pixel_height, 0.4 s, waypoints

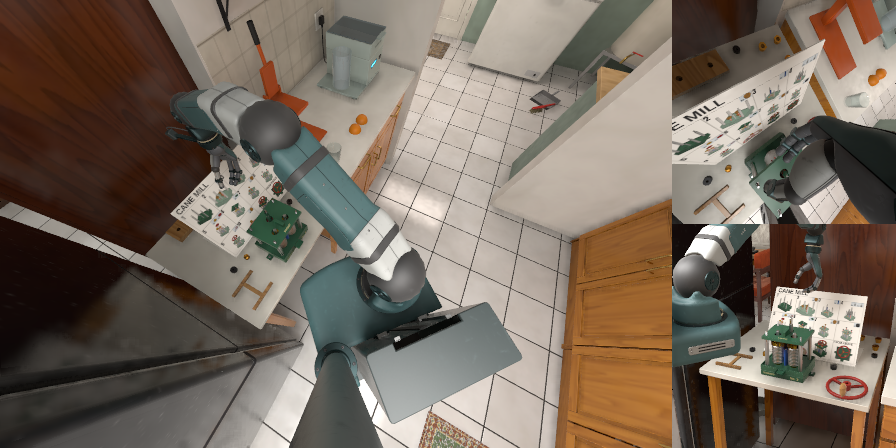R -359 606 448, -6 75 -66, 31 65 70, 36, tips 15 21 124, 24 72 125, 7 72 125. Base. Camera 929, 0 90 44, 100 0 0

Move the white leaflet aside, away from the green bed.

R227182322500500500499t501500500i500499500m500500500 B599500500
